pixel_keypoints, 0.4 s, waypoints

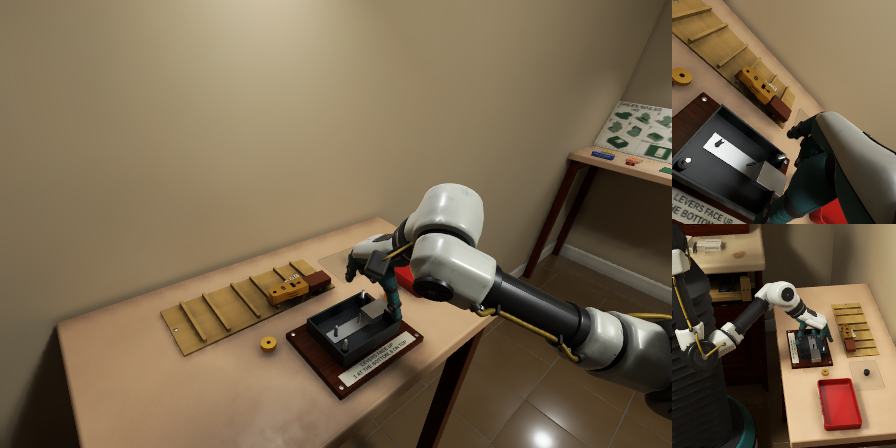R 60 118 588, 1 83 56, -64 -43 64, 68, tips 15 -10 124, 15 104 124, 7 43 74, -10 40 66, -22 40 59. Base. Camera 1313, 9 -88 -47

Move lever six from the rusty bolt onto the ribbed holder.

R538517500549620510520586491t501513500i500488501m500500500r500500500l500500500 B500500500
